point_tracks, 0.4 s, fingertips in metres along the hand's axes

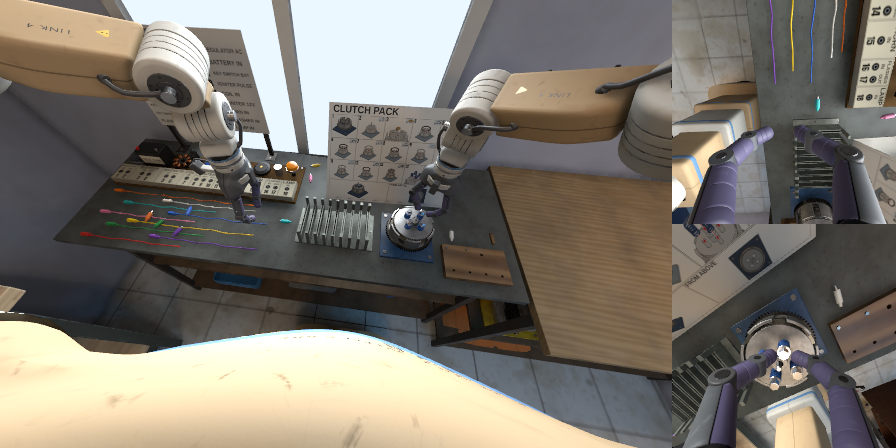R 241 -40 613, 0 54 84, 77 55 -34, 16, tips 0 -16 146, 0 16 146. L -196 -34 536, 0 54 84, 14 -84 53, 23, tips 0 20 146, 0 -20 147. Base. Head 8 57. Camera 1426, 0 -54 -84
0: (440.9, 177.4, 0.511)
1: (417.3, 205.0, 0.619)
2: (429.1, 211.9, 0.607)
3 thumb: (0.000, -0.016, 0.146)
4 index: (0.000, 0.016, 0.146)
10: (233.9, 172.4, 0.435)
11: (256.1, 201.8, 0.548)
12: (250.1, 216.3, 0.525)
13 thumb: (0.000, 0.020, 0.146)
14 index: (0.000, -0.020, 0.147)
base: (0.000, 0.000, 0.000)
head: (0.141, 1.001)

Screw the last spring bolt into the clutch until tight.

0: (440.9, 177.4, 0.512)
1: (417.1, 209.6, 0.611)
2: (429.2, 207.1, 0.615)
4 index: (0.000, 0.015, 0.146)
10: (234.0, 172.3, 0.435)
11: (256.1, 201.6, 0.547)
12: (250.1, 216.2, 0.524)
